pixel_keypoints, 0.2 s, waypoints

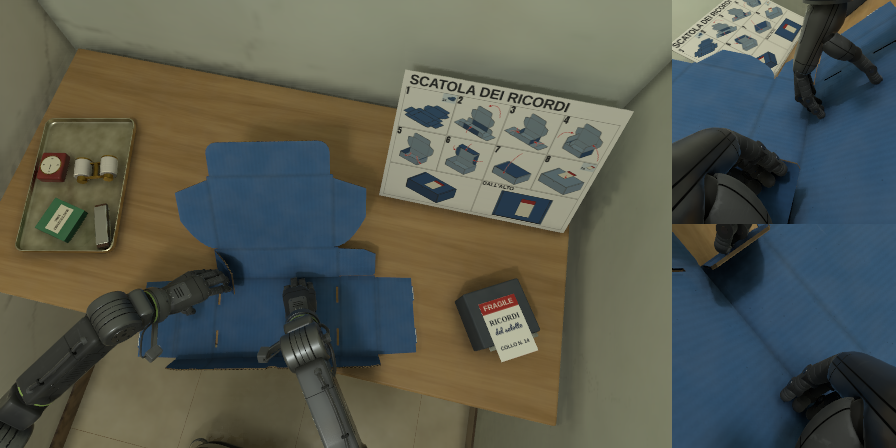R -84 178 972, 1 32 95, -22 -92 31, 70, tips 13 -2 105, 18 81 105, 4 81 105, -10 81 102, -24 81 89. L -257 152 936, 15 23 96, -82 58 -1, 74, tips 12 4 104, 18 -83 105, 3 -83 106, -11 -83 103, -23 -82 89. Base. Camera 1769, -1 -33 -94

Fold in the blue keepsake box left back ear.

R454612506465659505455592507t501499500i500500500m500501501r500501500l500500500 L328597498337624499381593494t500500500i500500500m500499500r500501500l500499499 B500500500
